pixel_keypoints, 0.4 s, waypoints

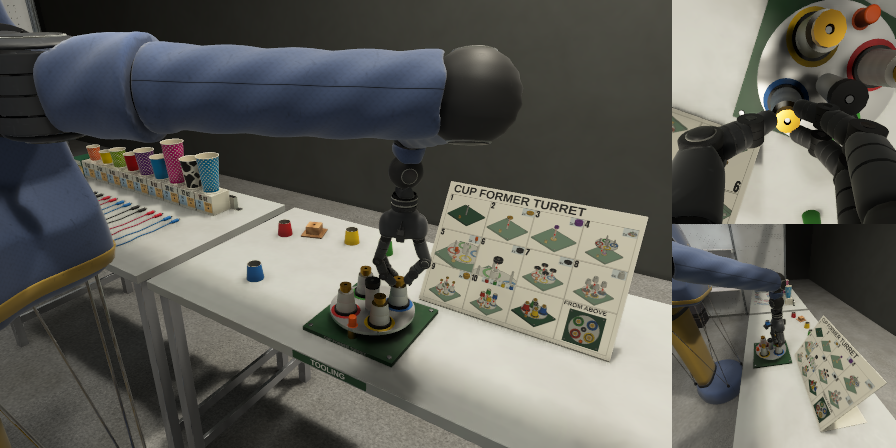R 156 125 1163, 1 91 41, -96 -10 25, 14, tips 0 -19 176, 15 19 178, -15 18 177. Base. Camera 710, -2 -91 -40

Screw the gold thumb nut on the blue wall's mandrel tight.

R565509497566579495560574500t500529485i500476490m500477490 B500500500
